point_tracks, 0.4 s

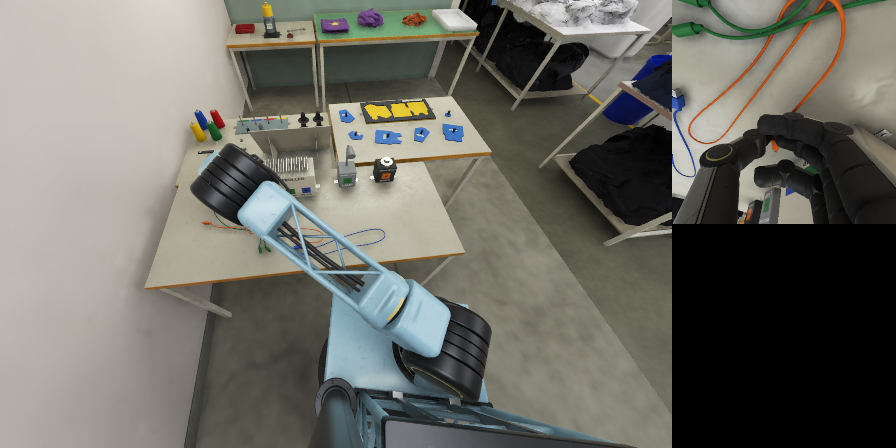R -303 -68 1053, 30 40 87, -58 -64 50, 2, tips 0 -26 180, 30 -18 147, 0 -1 168, -30 -22 139. Base. Camera 932, 0 -53 -85
0: (255.0, 195.5, 0.949)
1: (271.5, 209.9, 1.048)
2: (269.5, 207.1, 1.059)
3: (0.000, -0.026, 0.180)
4: (0.030, -0.018, 0.147)
5: (0.000, -0.001, 0.168)
6: (-0.030, -0.022, 0.139)
base: (0.000, 0.000, 0.000)

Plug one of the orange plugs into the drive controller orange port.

0: (263.0, 199.9, 0.925)
1: (272.2, 209.4, 1.040)
2: (269.1, 206.7, 1.043)
3: (0.000, -0.010, 0.176)
4: (0.030, -0.019, 0.147)
5: (0.000, -0.017, 0.158)
